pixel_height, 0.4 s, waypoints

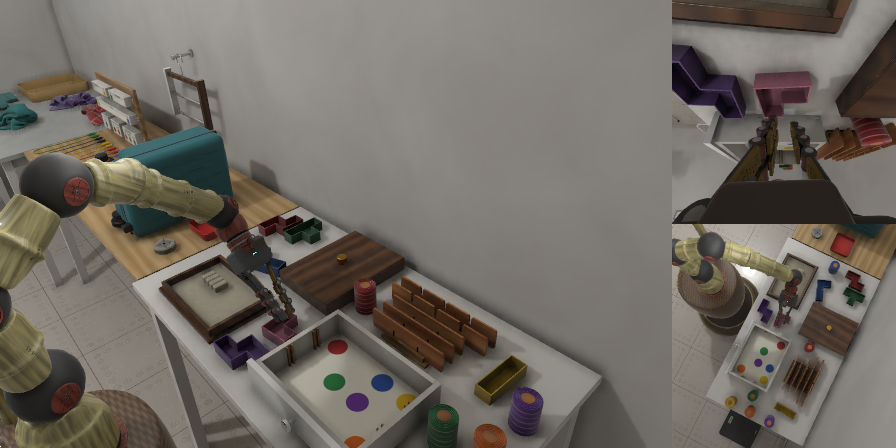R -174 799 925, 49 74 -45, 67 0 74, 20. Base. Camera 880, -3 52 85, 100 6 0

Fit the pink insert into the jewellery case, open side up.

R285323042500500499500 B500500500
